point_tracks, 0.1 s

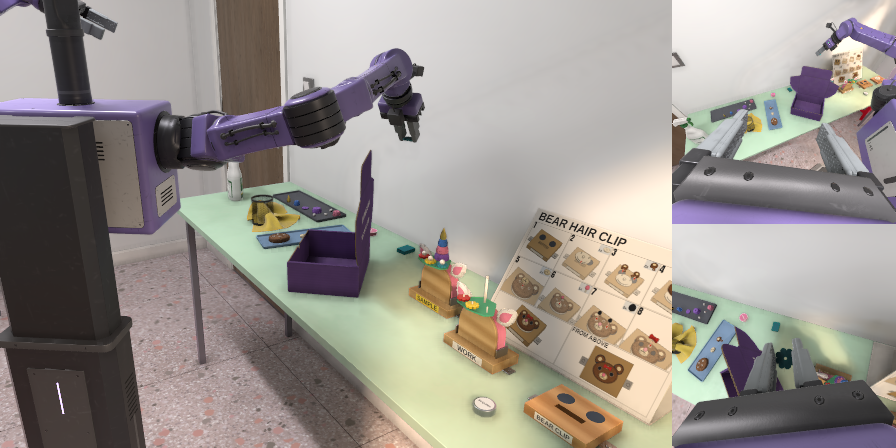R 182 -223 1365, 29 56 77, 87 18 -46, 24. L -597 -504 1418, 87 41 26, 4 48 -88, 94. Base. Camera 647, 0 -94 -34
0: (398.1, 98.0, 1.272)
1: (399.7, 132.5, 1.376)
2: (416.3, 134.5, 1.355)
10: (57.4, 4.2, 1.386)
11: (96.7, 31.7, 1.368)
12: (111.1, 24.5, 1.468)
base: (0.000, 0.000, 0.000)

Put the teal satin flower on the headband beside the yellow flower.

0: (397.5, 97.6, 1.274)
1: (399.2, 132.3, 1.377)
2: (415.7, 134.2, 1.357)
10: (57.2, 4.5, 1.388)
11: (96.5, 31.9, 1.369)
12: (110.9, 24.8, 1.470)
base: (-0.049, 0.002, -0.088)
